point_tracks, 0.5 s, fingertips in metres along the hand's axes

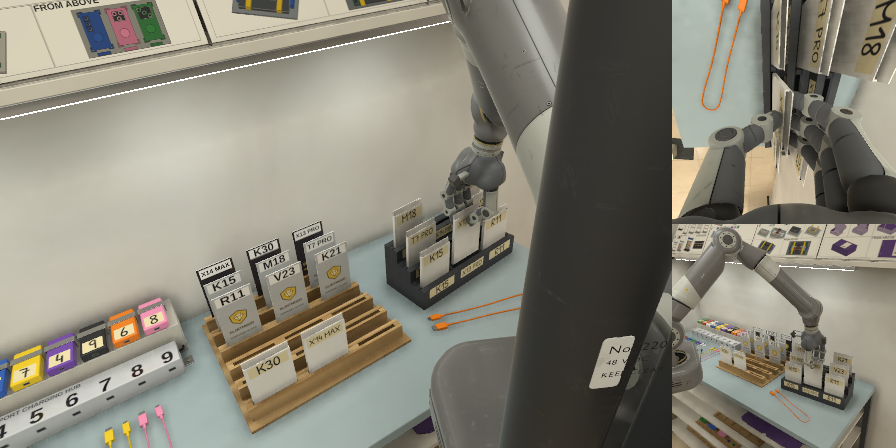R 312 -23 1009, -1 76 65, -59 -53 61, 1, tips 0 -14 175, 30 11 178, 0 11 178, -30 10 178. Camera 735, -11 -84 -53
0: (478.4, 170.9, 0.930)
1: (470.3, 215.6, 1.002)
2: (463.4, 211.0, 1.015)
3 thumb: (0.000, -0.014, 0.175)
4 index: (0.030, 0.011, 0.178)
5 middle: (0.000, 0.011, 0.178)
6 ring: (-0.030, 0.010, 0.178)

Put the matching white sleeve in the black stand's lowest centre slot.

0: (477.4, 189.1, 0.955)
1: (469.3, 231.4, 1.027)
2: (462.9, 226.9, 1.039)
3 thumb: (0.000, 0.009, 0.164)
4 index: (0.030, 0.000, 0.173)
5 middle: (0.000, -0.001, 0.173)
6 ring: (-0.030, -0.001, 0.173)
